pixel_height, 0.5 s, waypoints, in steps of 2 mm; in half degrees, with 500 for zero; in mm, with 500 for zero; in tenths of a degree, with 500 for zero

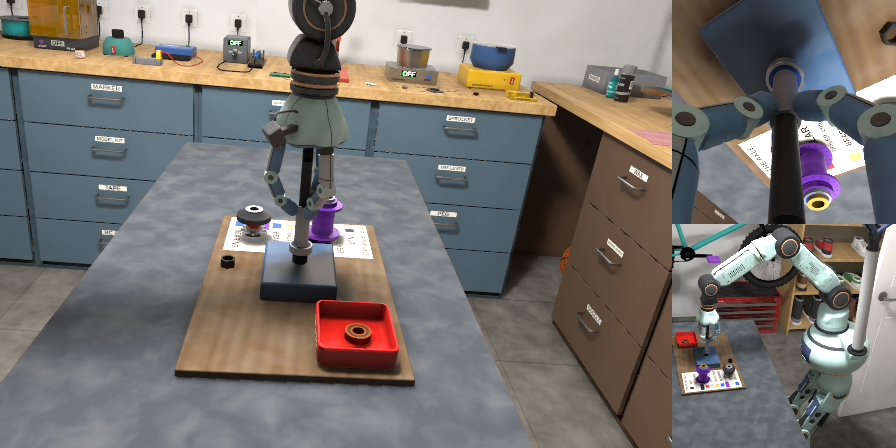R -15 290 718, 0 100 0, -56 0 83, 12, tips 0 -13 146, 13 7 145, -12 8 145. Base. Camera 1271, 4 40 92, 100 -9 0

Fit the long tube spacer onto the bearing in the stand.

R303207490500500500488t500503499i496497498m504497498 B500500500
